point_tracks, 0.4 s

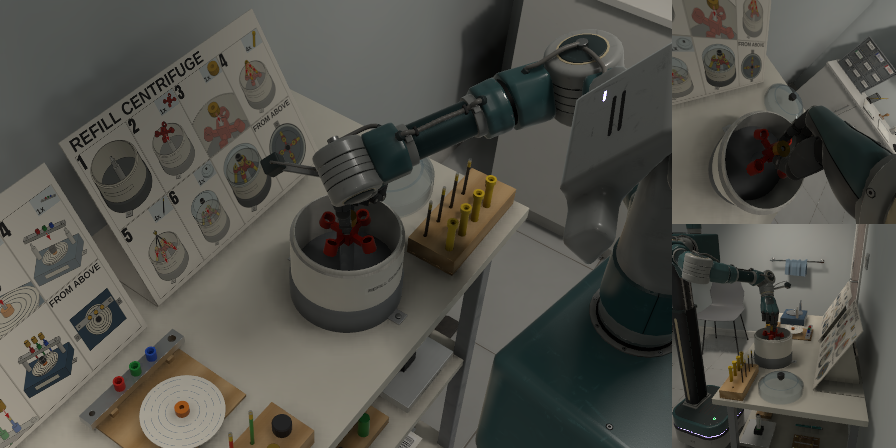R 18 -11 1375, -1 68 73, 19 -72 67, 10, tips 14 28 124, 15 62 125, 6 45 62, -11 43 56, -22 42 51. Base. Camera 1169, 1 -68 -74
0: (348.7, 156.1, 1.287)
1: (345.1, 223.0, 1.365)
2: (348.9, 208.4, 1.385)
3: (0.014, 0.028, 0.124)
4: (0.015, 0.062, 0.125)
5: (0.006, 0.045, 0.062)
6: (-0.011, 0.043, 0.056)
7: (-0.022, 0.042, 0.051)
base: (0.000, 0.000, 0.000)

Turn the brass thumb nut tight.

0: (352.8, 140.9, 1.272)
1: (348.9, 210.4, 1.348)
2: (353.1, 194.3, 1.371)
3: (0.014, 0.026, 0.124)
4: (0.015, 0.064, 0.125)
5: (0.006, 0.045, 0.063)
6: (-0.011, 0.043, 0.055)
7: (-0.021, 0.041, 0.051)
base: (0.000, 0.000, -0.001)
